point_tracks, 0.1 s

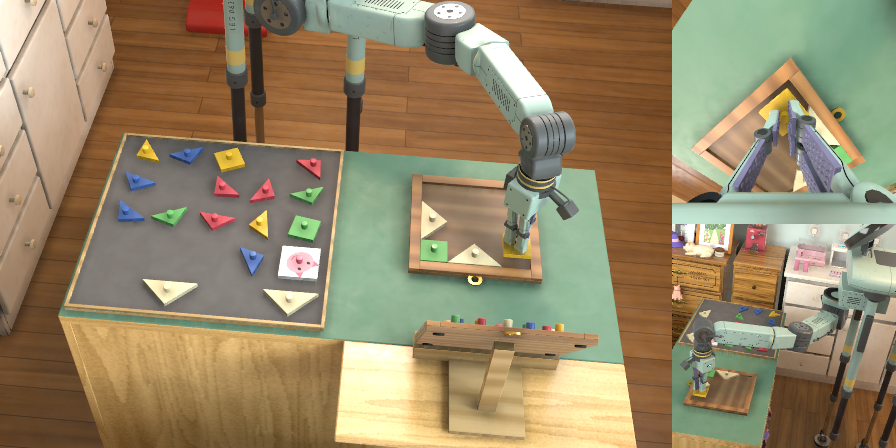R 328 22 1615, -3 67 75, -70 52 -49, 10. Base. Camera 2022, 3 -66 -75
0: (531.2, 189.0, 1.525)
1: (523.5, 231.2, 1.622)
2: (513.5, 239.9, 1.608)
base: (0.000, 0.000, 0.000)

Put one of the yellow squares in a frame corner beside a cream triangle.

0: (529.8, 194.3, 1.535)
1: (520.6, 237.4, 1.629)
2: (513.9, 243.2, 1.620)
